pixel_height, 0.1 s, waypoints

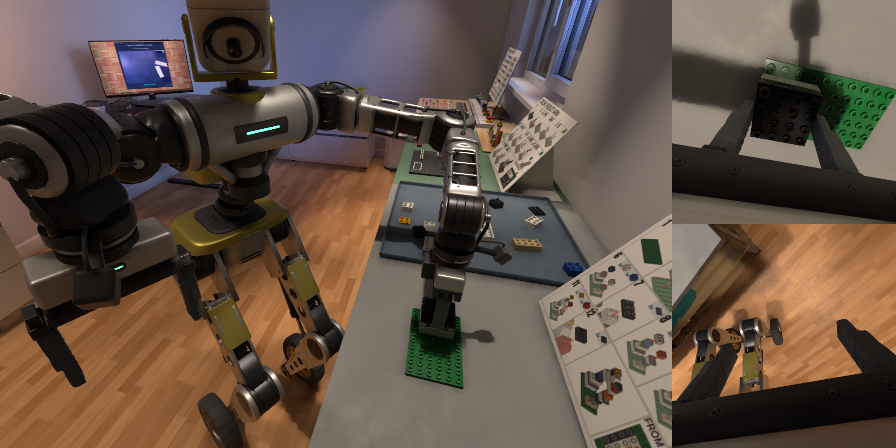R -211 295 251, 0 100 0, -70 0 -71, 110. L 202 473 474, -1 100 0, -27 0 -96, 63. Base. Camera 520, 0 51 86, 100 -1 0

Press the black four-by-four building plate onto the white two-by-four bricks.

R138336225 L437312036500500499489 B500500500
